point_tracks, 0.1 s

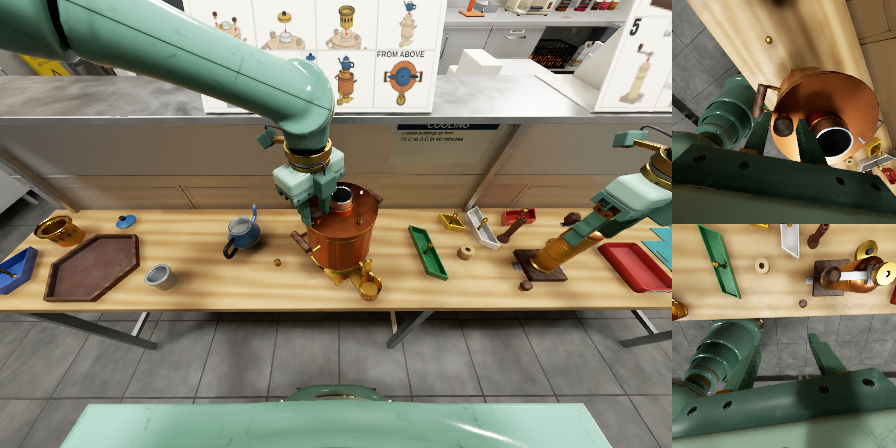R 451 17 395, 1 63 77, 98 -16 12, 66. L -41 -22 441, 0 62 78, 72 -54 43, 36. Base. Head 0 52. Camera 602, 0 -62 -78
0: (668.7, 179.6, 0.302)
1: (569.7, 237.0, 0.390)
2: (611.0, 228.9, 0.400)
10: (308.6, 160.4, 0.347)
11: (324.8, 204.6, 0.453)
12: (303.3, 219.4, 0.429)
base: (0.000, 0.000, 0.000)
head: (-0.001, 0.901)

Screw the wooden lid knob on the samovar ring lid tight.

0: (668.7, 180.0, 0.302)
1: (569.8, 237.2, 0.390)
2: (611.0, 229.2, 0.400)
10: (309.0, 160.3, 0.347)
11: (325.1, 204.5, 0.453)
12: (303.7, 219.4, 0.428)
